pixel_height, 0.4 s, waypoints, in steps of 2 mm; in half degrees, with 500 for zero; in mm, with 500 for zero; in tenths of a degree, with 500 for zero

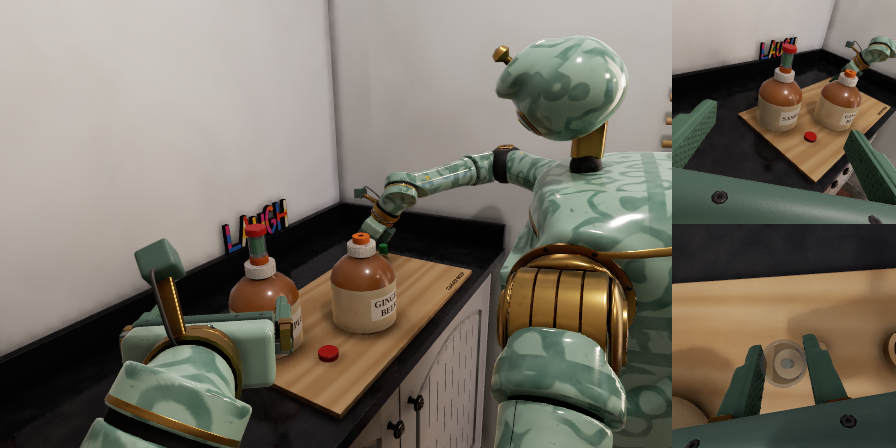R 29 448 1063, -51 83 24, 42 0 91, 33. L -130 226 400, -12 19 97, 99 6 11, 110. Base. Camera 1450, -2 33 95, 100 6 0

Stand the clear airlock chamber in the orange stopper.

R374216563501482500490 L221312612 B500500500
